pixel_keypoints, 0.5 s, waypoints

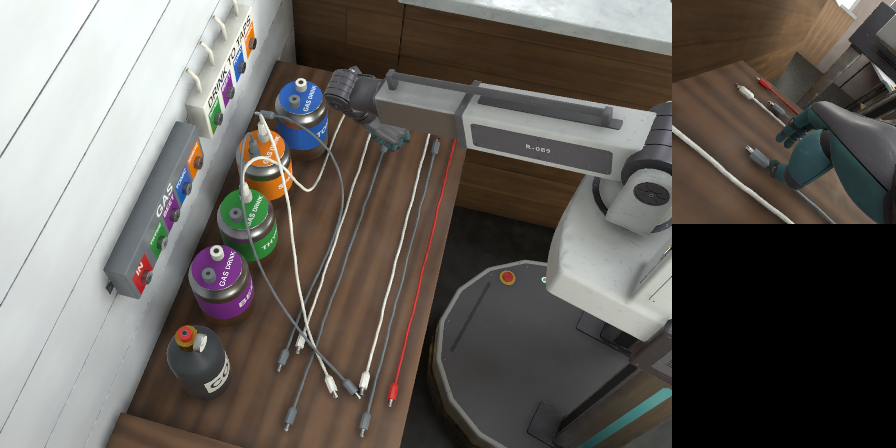R 123 -203 1647, -2 39 92, 99 15 -4, 27, tips 15 27 122, 24 68 123, 6 69 123, -8 32 78, -18 33 70. Base. Camera 2155, 0 -49 -87

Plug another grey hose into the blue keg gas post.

R552343531539379529557383529t500500500m500500500r500500499l500500500 B500500500
